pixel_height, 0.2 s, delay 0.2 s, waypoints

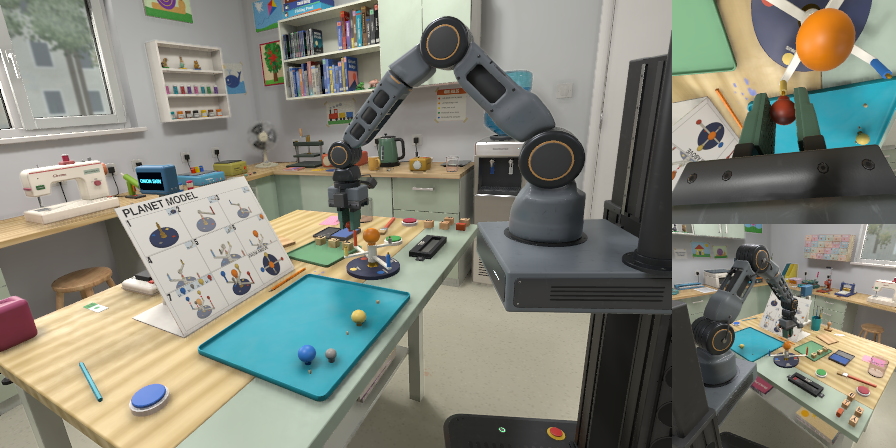R 15 296 990, 0 100 -1, 84 -1 -54, 22. Base. Camera 437, -2 28 96, 100 8 0

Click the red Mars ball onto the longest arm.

R352213137501503500479 B500500500
